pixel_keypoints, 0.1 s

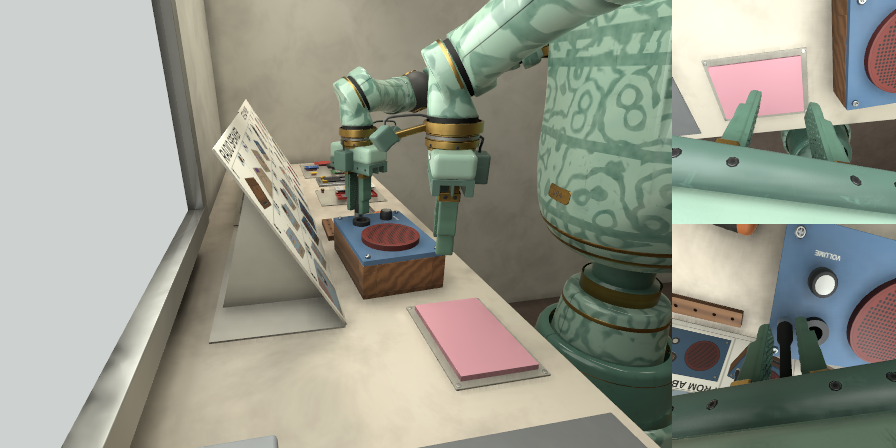R 44 -36 767, 3 93 36, 62 27 -73, 24. L 143 17 519, 2 93 37, 17 -37 91, 46. Base. Camera 1145, -3 -93 -37

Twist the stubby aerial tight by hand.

R521380499518469488524473511 L613383500 B500500500
